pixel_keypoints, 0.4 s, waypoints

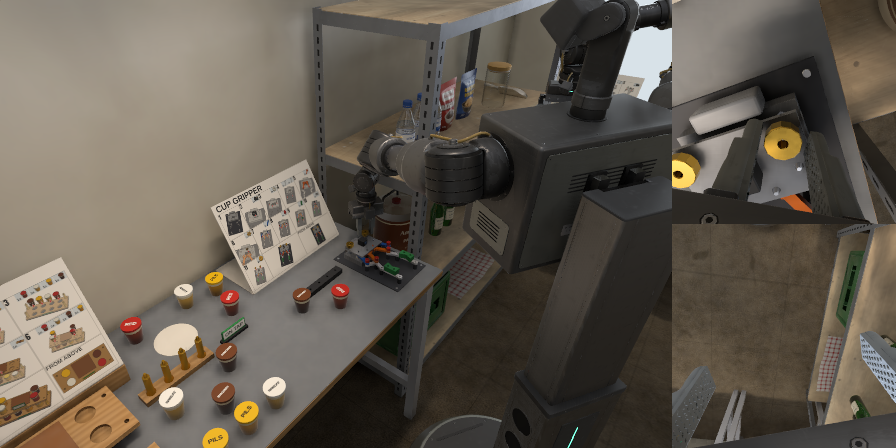R 643 -283 1328, 2 83 55, -94 -17 29, 110. L 102 25 1613, 1 83 55, 96 -17 24, 33. Base. Camera 983, -1 -83 -55

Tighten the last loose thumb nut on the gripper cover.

R732290501 L529465501536507501519511501 B500500500
